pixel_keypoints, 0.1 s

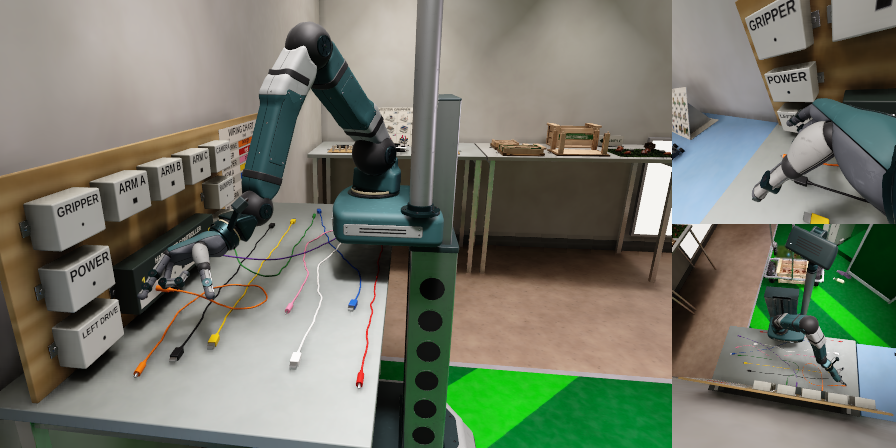R -279 121 801, 1 79 -62, -100 1 0, 72, tips 15 -12 123, 15 106 123, 7 43 74. Base. Camera 491, -1 -95 -31

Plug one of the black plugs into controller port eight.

R354521501365602501317603501t500508501i500489501m500500499 B500500500
